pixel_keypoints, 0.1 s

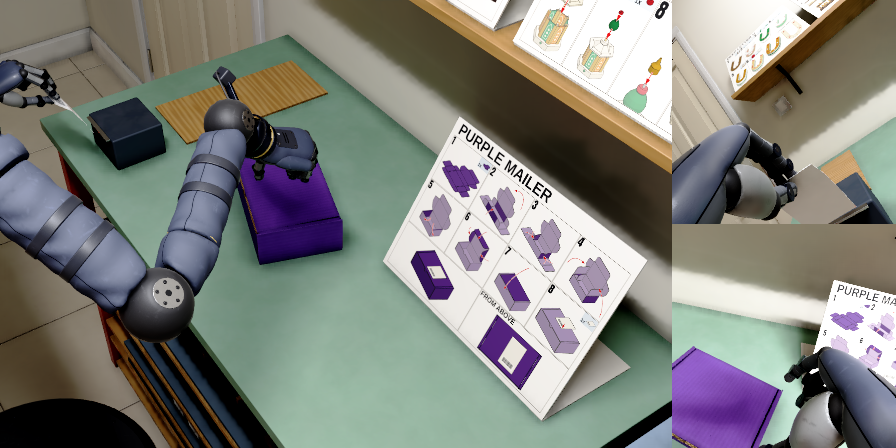R -83 -93 1555, -12 45 89, 95 -22 24, 51, tips 15 2 125, 15 92 126, 7 44 74, -10 41 66, -21 39 59. L -545 -243 1779, 63 19 75, -53 82 24, 0, tips 15 -41 124, 23 -53 125, 7 -52 125, -10 -42 56, -22 -42 51. Base. Camera 1182, -1 -75 -67

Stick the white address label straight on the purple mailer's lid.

R455358500t500500500i500499500m500500500r500500500l500500499 L158278499212313499217300499t500493498i499505498m500505497r500500500l501501501 B500500500
